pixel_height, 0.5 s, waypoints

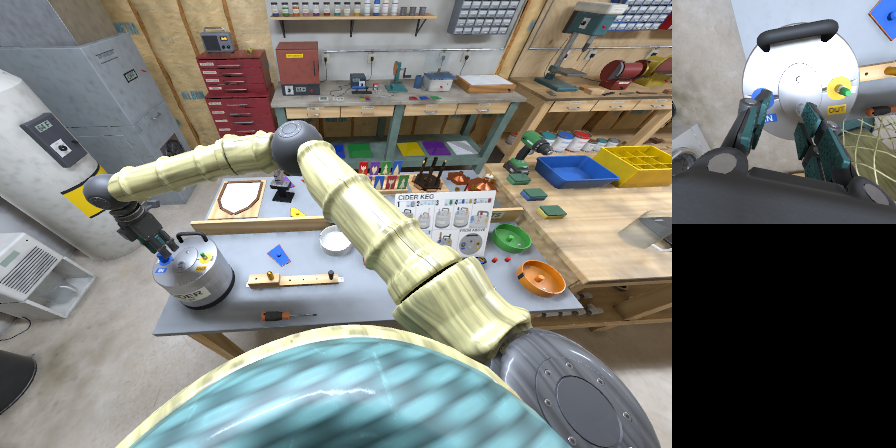R -556 585 426, -1 100 1, 93 1 -37, 42. Base. Head -20 48. Camera 859, 0 74 67, 100 0 0

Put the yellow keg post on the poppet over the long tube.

R224253253500445499500 B500500500 E501500
